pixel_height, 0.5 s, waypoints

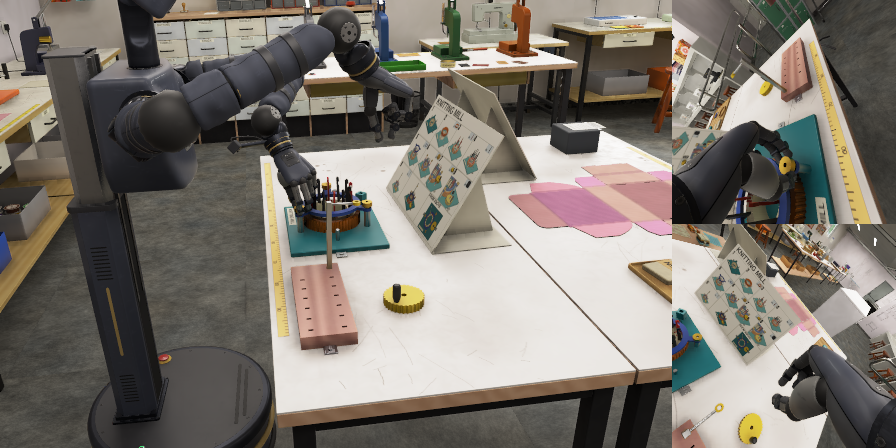R 83 310 1088, 0 100 0, 86 0 52, 4, tips 15 33 125, 16 61 125, 6 43 74, -10 40 66, -21 39 59. L -107 552 1319, 15 98 9, -52 0 85, 17, tips 15 -31 124, 23 -63 125, 6 -62 124, -10 -40 63, -21 -39 57. Base. Camera 629, -1 41 91, 100 3 0

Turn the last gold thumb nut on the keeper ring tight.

R385132318500500500501t500499500i499500500m500500500r500501499l500500499 L298206076500573500485t502475491i498513496m500510496r500500495l500499496 B500500500
